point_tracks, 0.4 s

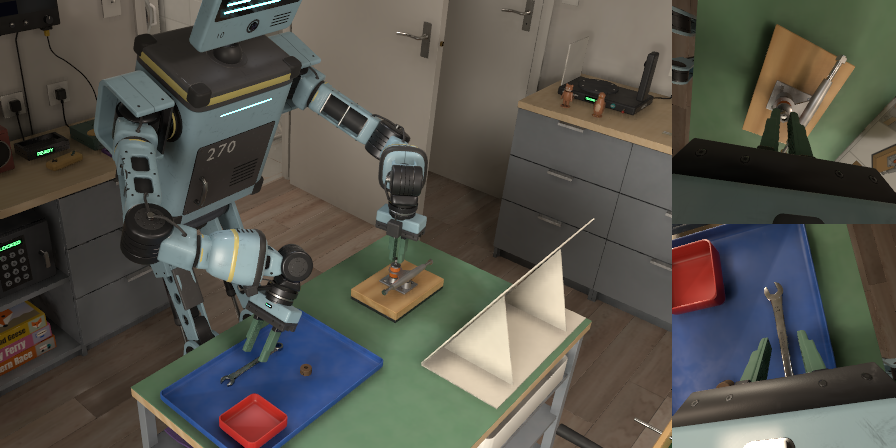R -171 273 1549, -39 92 8, -76 -37 54, 38. L 149 78 1764, -6 86 51, 86 30 -42, 12. Base. Camera 1862, 4 -86 -51
0: (277.0, 299.4, 1.539)
1: (264.9, 356.4, 1.533)
2: (246.1, 343.8, 1.564)
10: (401.0, 212.5, 1.703)
11: (401.8, 257.2, 1.757)
12: (390.0, 253.0, 1.770)
base: (0.000, 0.000, 0.000)

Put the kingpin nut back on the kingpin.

10: (400.5, 215.0, 1.706)
11: (400.3, 259.1, 1.762)
12: (390.7, 255.6, 1.773)
